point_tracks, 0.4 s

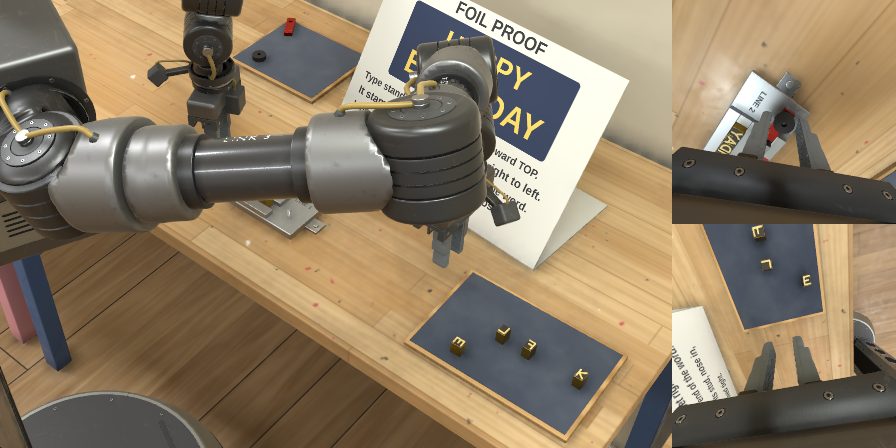R 147 34 1280, 0 70 71, -63 55 -55, 23. L -187 -130 1560, -1 70 71, 26 -68 68, 31. Base. Camera 1055, 1 -70 -71
0: (455.4, 181.9, 1.194)
1: (456.5, 239.9, 1.291)
2: (438.0, 258.4, 1.268)
10: (212.2, 81.6, 1.475)
11: (223.9, 132.0, 1.578)
12: (212.8, 152.2, 1.543)
base: (0.000, 0.000, 0.000)

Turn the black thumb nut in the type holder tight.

0: (455.3, 181.8, 1.195)
1: (456.5, 239.9, 1.291)
2: (437.9, 258.3, 1.268)
10: (212.0, 81.6, 1.474)
11: (220.5, 138.0, 1.567)
12: (216.1, 146.0, 1.553)
